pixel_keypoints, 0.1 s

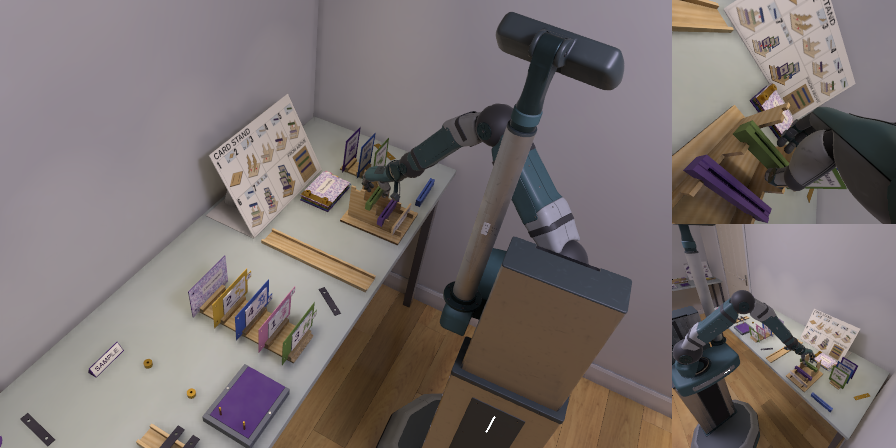R 132 -106 1814, 8 49 87, -84 -43 32, 36, tips 15 21 124, 21 73 125, 4 72 125. Base. Camera 1279, 7 -72 -69

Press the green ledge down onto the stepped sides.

R540411492549450492531437493t500499500i500500500m500501500 B500500500
